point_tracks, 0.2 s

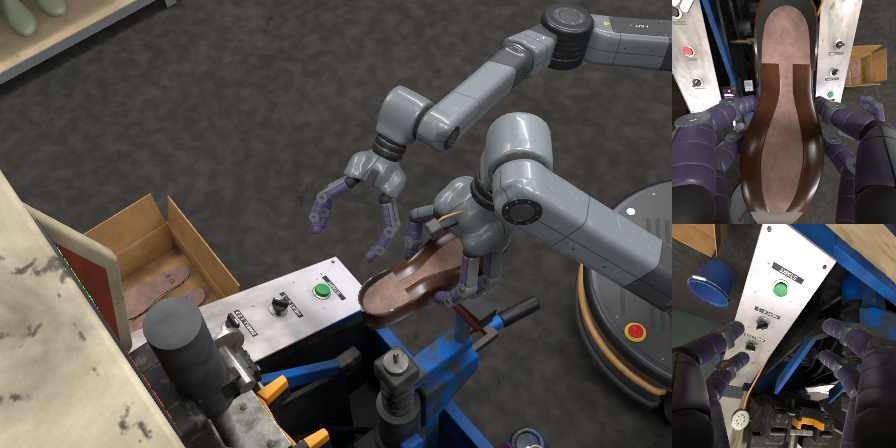R 21 26 1691, -40 86 31, 89 45 -11, 95, tips 22 -57 176, 22 57 176, -22 57 176, -22 -57 176. L 152 68 1314, -30 60 74, -51 -76 41, 61, tips 23 42 176, 22 -39 176, -22 -41 175, -22 40 175. Camera 2130, -8 -55 -83
0: (371.8, 181.3, 1.654)
1: (319.3, 222.9, 1.698)
2: (372.7, 250.1, 1.685)
3: (0.022, -0.057, 0.176)
4: (0.022, 0.057, 0.176)
5: (-0.022, 0.057, 0.176)
6: (-0.022, -0.057, 0.176)
10: (470.9, 219.9, 1.225)
11: (422.6, 247.6, 1.331)
12: (453.1, 290.4, 1.298)
13: (0.023, 0.042, 0.176)
14: (0.022, -0.039, 0.176)
15: (-0.022, -0.041, 0.175)
16: (-0.022, 0.040, 0.175)

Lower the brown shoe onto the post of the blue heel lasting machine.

0: (366.9, 196.1, 1.666)
1: (312.0, 232.7, 1.711)
2: (364.1, 262.0, 1.710)
3: (0.022, -0.058, 0.176)
4: (0.022, 0.056, 0.176)
5: (-0.022, 0.056, 0.176)
10: (468.3, 227.5, 1.251)
11: (422.3, 267.1, 1.344)
12: (450.2, 298.8, 1.314)
13: (0.022, 0.011, 0.167)
14: (0.023, 0.004, 0.160)
15: (-0.021, 0.001, 0.161)
16: (-0.021, -0.002, 0.161)
